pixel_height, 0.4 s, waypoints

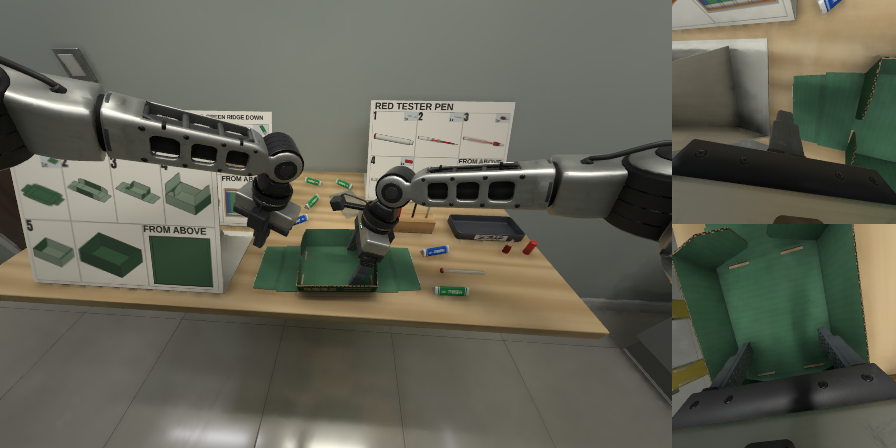R 40 396 338, -32 95 0, 0 0 100, 91. L -165 339 349, -38 92 6, 89 38 -25, 0. Base. Head 0 40. Camera 412, 0 64 77, 100 0 0

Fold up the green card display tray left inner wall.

R352265003500500498502 L250245066505473507501
